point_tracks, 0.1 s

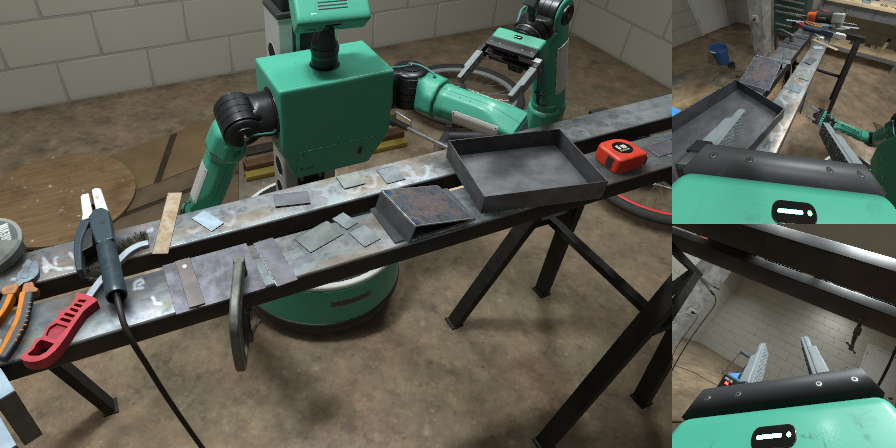R -92 114 1310, 62 -3 -78, -76 -26 -59, 50. L 298 -272 1125, -64 76 -14, -67 -44 60, 110. Camera 1563, 1 -75 -66
0: (267.0, 271.1, 1.404)
1: (306.9, 276.1, 1.331)
2: (282.4, 269.7, 1.289)
10: (522.9, 40.5, 1.143)
11: (460.5, 74.6, 1.164)
12: (515.2, 94.4, 1.086)

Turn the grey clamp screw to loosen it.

0: (265.3, 286.7, 1.379)
1: (304.3, 280.4, 1.305)
2: (277.9, 283.5, 1.263)
10: (522.9, 40.8, 1.143)
11: (460.4, 74.9, 1.164)
12: (515.1, 94.7, 1.086)
